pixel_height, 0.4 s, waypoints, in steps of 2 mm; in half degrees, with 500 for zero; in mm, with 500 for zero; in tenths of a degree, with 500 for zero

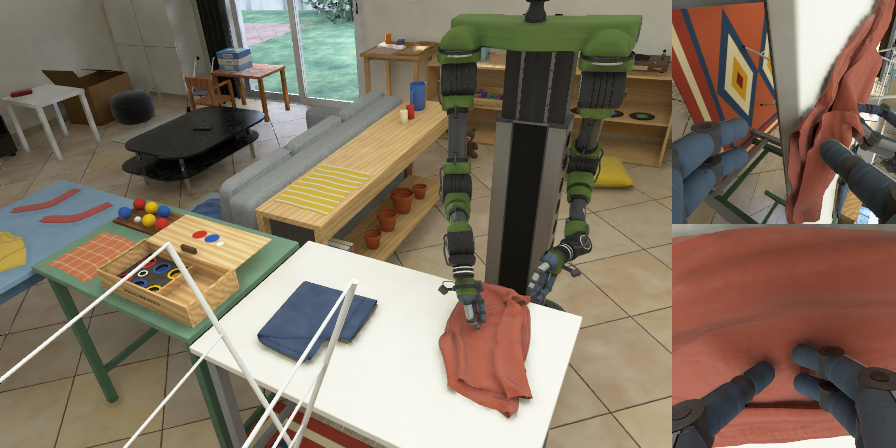R 318 1047 1113, 28 94 -19, 41 6 91, 13, tips 0 -16 146, 12 15 148, -12 14 146. L 526 1062 1246, -66 53 -53, -41 -85 -34, 52, tips 0 35 145, 12 -34 147, -12 -34 146. Base. Camera 1852, -5 52 85, 100 9 0

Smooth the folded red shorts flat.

R478320400500500500505t500500500i500510503m500500500 L533290395500500500501t500500500i500500500m500500500 B500500500
